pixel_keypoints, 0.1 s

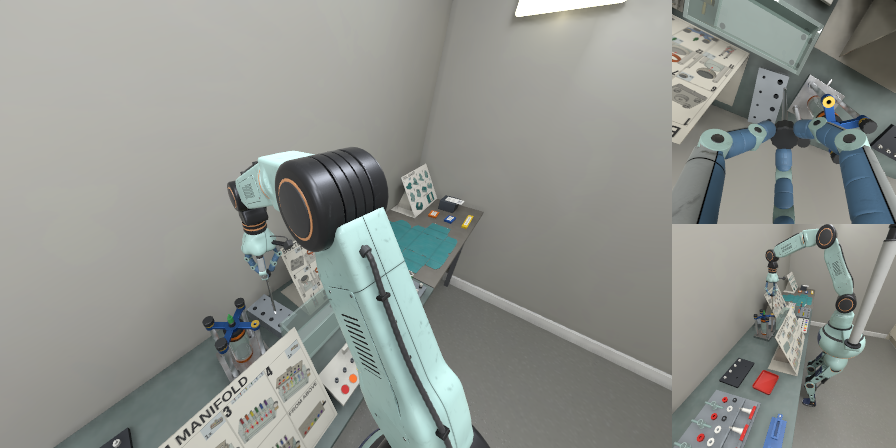R -211 140 671, 0 85 53, -71 37 -60, 23, tips 0 -18 146, 17 10 146, -18 10 147. Base. Camera 804, 0 -85 -53

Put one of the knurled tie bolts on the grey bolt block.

R424524521435569510427575528t500520490i474488485m526486484 B500500500
